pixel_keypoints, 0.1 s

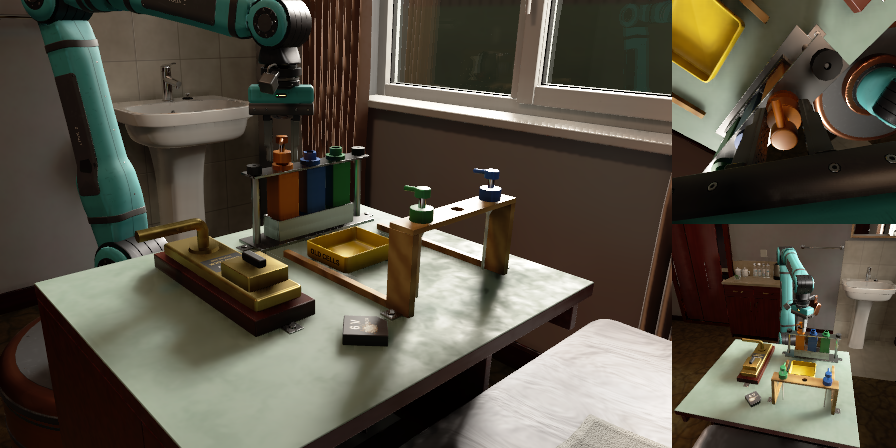R -97 -126 1048, -2 95 32, -100 1 -7, 32. Camera 386, 1 -95 -33

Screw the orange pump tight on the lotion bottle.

R445293499450396493441394506
